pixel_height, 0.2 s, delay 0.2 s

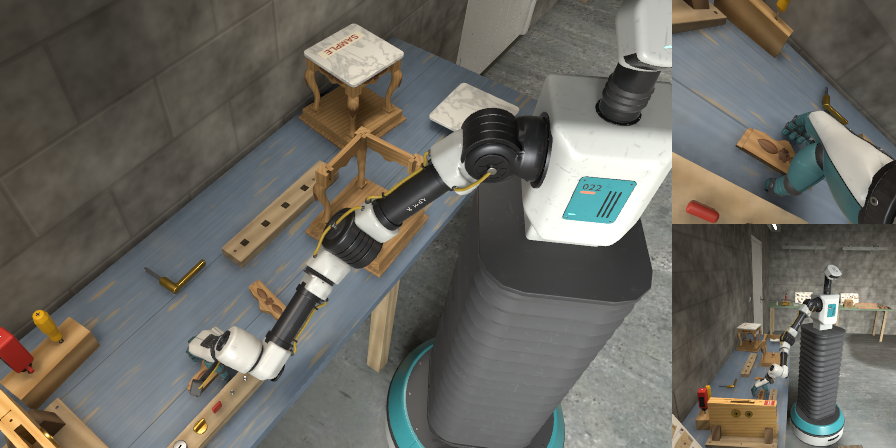R -286 1253 570, 0 100 0, -80 0 61, 73, tips 15 3 124, 21 91 126, 4 91 125, -13 91 122, -27 89 109. Base. Camera 1268, 0 79 62, 100 0 0

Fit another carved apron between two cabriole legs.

R210366016500500500485t500508500i500494500m500491500r500492500l499498499 B500500500
